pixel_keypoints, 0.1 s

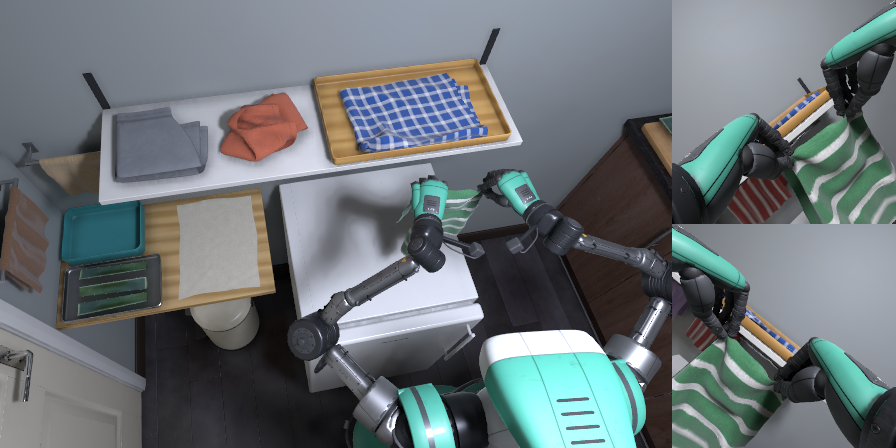R 354 -87 1113, -33 -12 94, -34 -91 -24, 0, tips 15 38 126, 21 50 125, 4 48 126, -13 47 121, -28 49 110. L 228 -74 1099, 9 -18 98, -15 97 19, 0, tips 16 -39 125, 21 -53 126, 4 -51 125, -12 -47 121, -28 -49 109. Base. Camera 1360, 4 -47 -88

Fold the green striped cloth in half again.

R689442478653441480650426477t501515495i499496498m500495498r500500500l500500500 L607456477599449479601437477t501487496i499509497m501501500r500500500l500499500 B500500500
